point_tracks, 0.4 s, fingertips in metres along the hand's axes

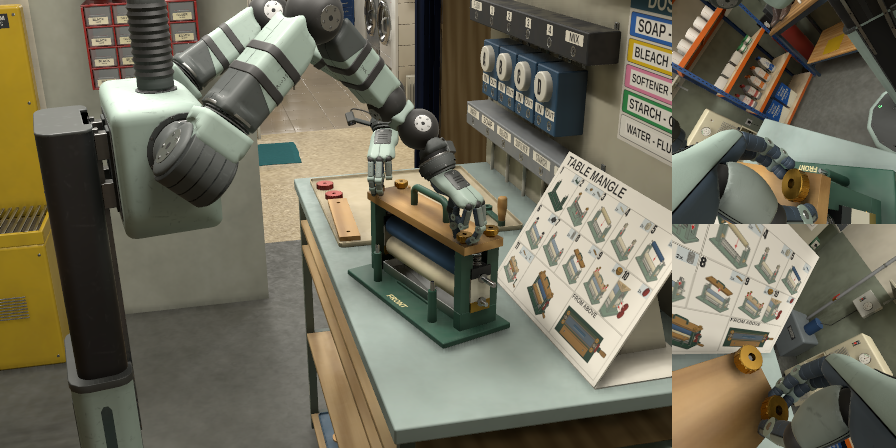R 225 19 1390, 3 93 37, 70 25 -67, 17, tips 12 24 104, 20 53 105, 4 54 105, -8 36 47. L 88 -76 1638, 6 94 34, 20 -34 92, 37, tips 13 -14 104, 20 -64 105, 5 -64 105, -9 -34 55. Base. Camera 1605, -3 -93 -38
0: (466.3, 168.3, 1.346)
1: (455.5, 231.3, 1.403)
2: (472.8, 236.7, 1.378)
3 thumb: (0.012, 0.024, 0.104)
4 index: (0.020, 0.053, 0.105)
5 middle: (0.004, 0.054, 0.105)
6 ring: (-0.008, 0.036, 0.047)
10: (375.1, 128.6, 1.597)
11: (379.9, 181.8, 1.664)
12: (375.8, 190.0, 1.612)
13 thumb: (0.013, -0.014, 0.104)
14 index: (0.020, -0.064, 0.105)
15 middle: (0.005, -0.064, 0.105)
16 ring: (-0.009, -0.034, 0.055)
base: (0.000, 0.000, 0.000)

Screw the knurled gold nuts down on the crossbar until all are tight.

0: (466.1, 168.8, 1.344)
1: (454.4, 231.6, 1.403)
2: (473.2, 237.6, 1.375)
3 thumb: (0.011, 0.022, 0.103)
4 index: (0.019, 0.055, 0.106)
5 middle: (0.003, 0.056, 0.106)
6 ring: (-0.008, 0.035, 0.047)
10: (375.0, 128.6, 1.597)
11: (379.9, 181.8, 1.663)
12: (375.8, 190.0, 1.612)
